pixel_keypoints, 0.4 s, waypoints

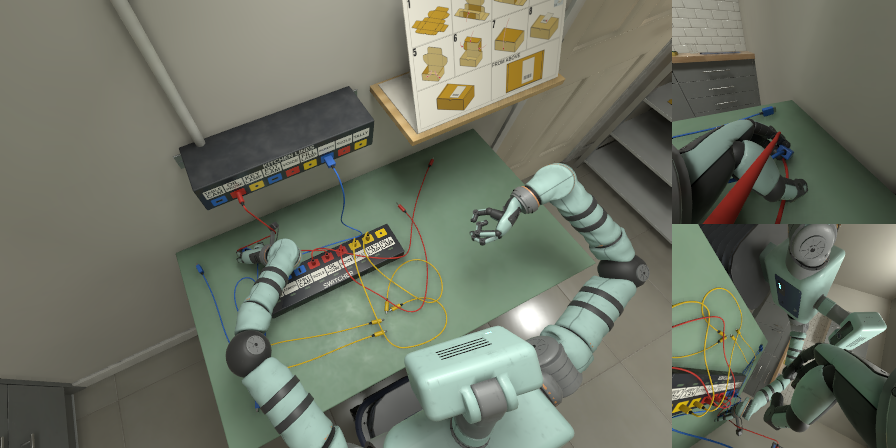R 320 6 810, -82 6 56, -25 86 -45, 13, tips 14 21 91, 14 58 92, 5 36 62. L -267 77 1063, -23 -20 95, 90 -41 13, 42, tips 13 -13 104, 20 -70 106, 2 -65 105. Base. Camera 1806, -3 -47 -88

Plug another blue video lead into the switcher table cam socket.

R688498500632491502631513498t500500500i500500500m500500499 L416552503423530502407540502t500500500i492498499m504508499 B500500500
